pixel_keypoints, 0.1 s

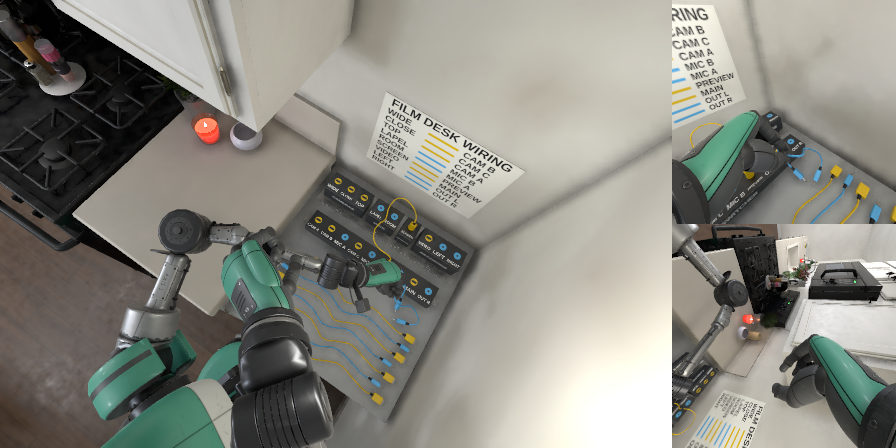R -72 42 456, 33 -35 88, -85 -52 11, 10, tips 15 29 125, 15 65 125, 6 44 74, -10 40 66, -21 39 60. L 155 183 873, 36 64 68, -85 52 -5, 0, tips 9 -42 125, 18 -46 124, 6 -45 63, -10 -43 56, -22 -42 51. Base. Camera 1028, 8 -35 -93

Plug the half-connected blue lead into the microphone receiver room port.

R392618499453552500438537499t500500500i499500500m500500499r500500500l500500500 L539563518548603517555597518t508479492i502515492m500500500r500500500l500500500 B500500500
